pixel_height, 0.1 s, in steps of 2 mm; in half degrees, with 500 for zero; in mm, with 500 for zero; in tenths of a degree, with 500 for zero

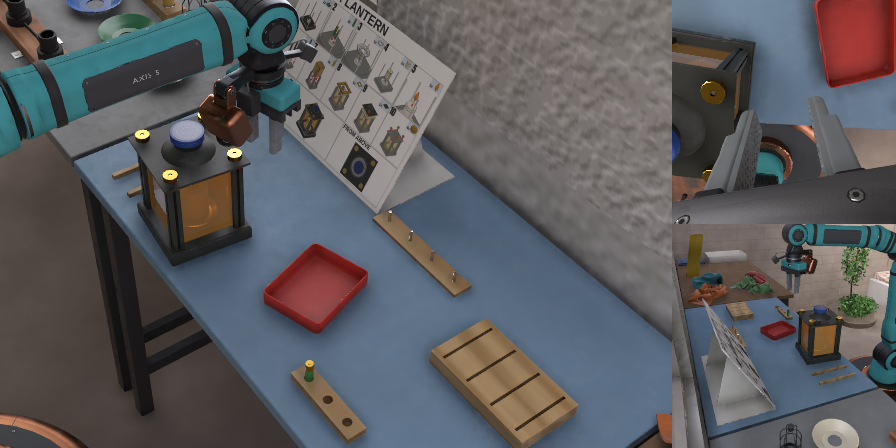R -72 1017 1216, 0 100 0, 80 -1 -60, 36. Base. Camera 2105, 3 70 71, 100 -4 0

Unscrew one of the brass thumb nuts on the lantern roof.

R239133533501500501500 B500500500
